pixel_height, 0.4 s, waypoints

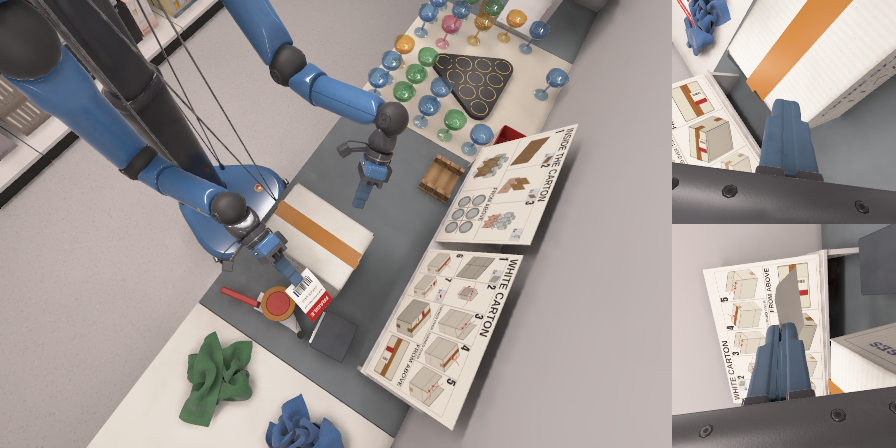R -40 760 117, 67 38 -64, -37 92 15, 0. L 116 760 317, -24 77 -59, -2 60 80, 0. Base. Camera 1105, 7 94 32, 100 -7 0

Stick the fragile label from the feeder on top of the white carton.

R296254380495507489499 L357203350515475517500 B500500500
